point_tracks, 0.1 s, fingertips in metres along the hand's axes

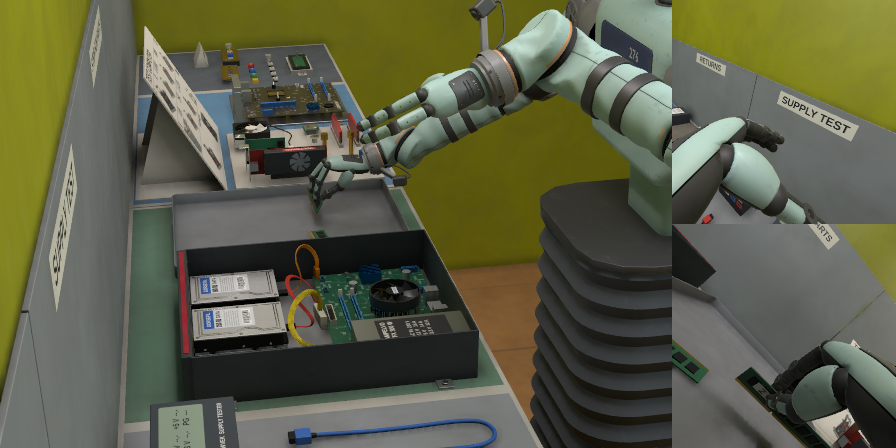R -33 -54 2203, -55 79 26, -82 -46 -34, 0, tips 13 35 104, 18 44 105, 5 45 105. L 54 -120 1264, -81 29 51, 41 -35 84, 81, tips 13 10 103, 18 -89 104, 3 -89 105. Base. Camera 898, -2 -91 -41
0: (351.9, 146.0, 2.171)
1: (322.3, 197.9, 2.206)
2: (313.9, 193.1, 2.199)
3 thumb: (0.013, 0.035, 0.104)
4 index: (0.018, 0.044, 0.105)
5 middle: (0.005, 0.045, 0.105)
10: (475.6, 78.3, 1.203)
11: (398.9, 104.7, 1.307)
12: (365.7, 128.6, 1.222)
13 thumb: (0.013, 0.010, 0.103)
14 index: (0.018, -0.089, 0.104)
15 middle: (0.003, -0.089, 0.105)
base: (0.000, 0.000, 0.000)

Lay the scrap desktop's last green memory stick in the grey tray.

0: (352.1, 152.7, 2.177)
1: (322.7, 204.4, 2.212)
2: (314.2, 199.6, 2.205)
3 thumb: (0.019, 0.068, 0.083)
4 index: (0.015, 0.019, 0.090)
5 middle: (0.004, 0.032, 0.097)
10: (475.7, 78.4, 1.202)
11: (399.0, 104.6, 1.306)
12: (365.7, 128.6, 1.221)
